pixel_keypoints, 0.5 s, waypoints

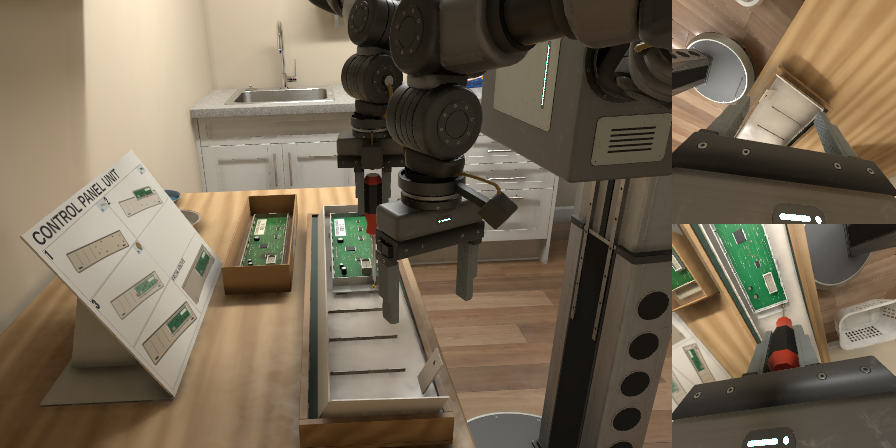R 62 -31 880, 4 92 39, 100 -1 -9, 28. L 107 86 606, 5 92 38, -90 20 -38, 91. Base. Camera 516, -3 -92 -38

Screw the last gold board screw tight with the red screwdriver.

R535369500532473506540476495 L593464500
